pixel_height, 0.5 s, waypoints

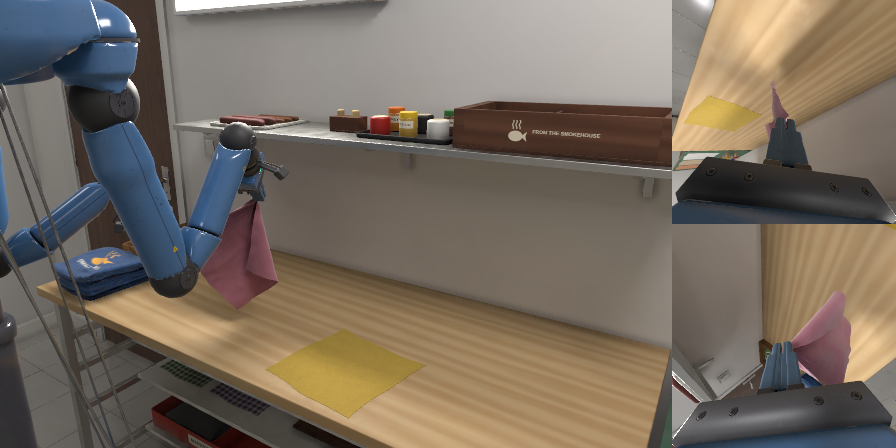R -202 344 1340, 7 74 67, -17 67 -72, 2. L -410 464 1346, 59 77 23, 1 -30 95, 2. Base. Camera 724, -1 30 95, 100 2 0

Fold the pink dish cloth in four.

R255212338494490501499 L167236273520491527498 B500500500
